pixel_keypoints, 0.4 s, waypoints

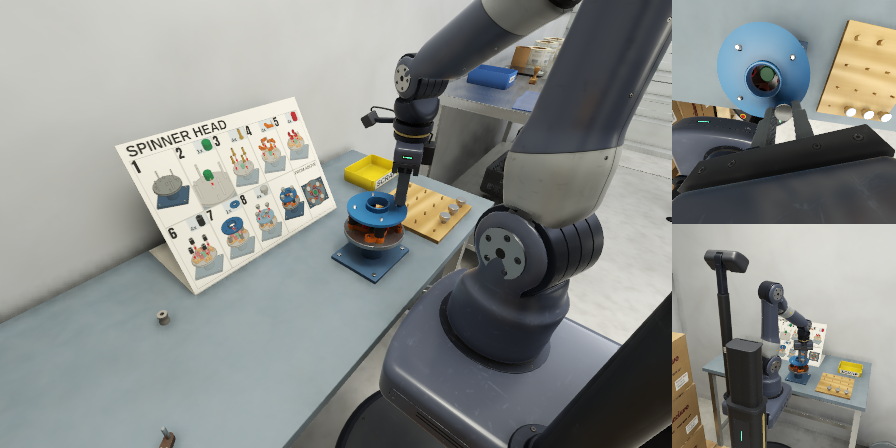R 131 -59 677, -3 80 60, 24 -58 78, 24. Base. Camera 1314, 3 -80 -60

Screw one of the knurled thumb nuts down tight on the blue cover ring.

R573370501559456522568454480 B500500500
